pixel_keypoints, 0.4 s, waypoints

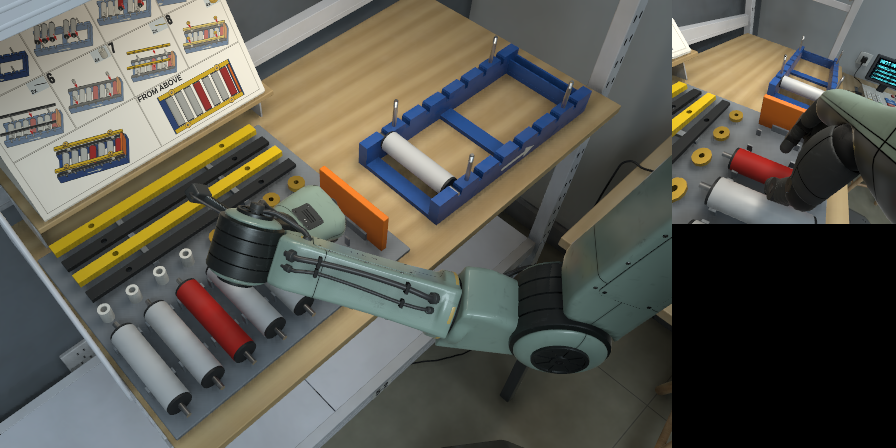R -64 19 944, -20 34 92, 74 -56 37, 22, tips 20 27 148, 20 86 150, 8 52 89, -14 49 80. Base. Camera 855, -1 -61 -80

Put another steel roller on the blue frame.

R445509497425562498445539496t501500500i499500500m500500500r500500499 B500500500
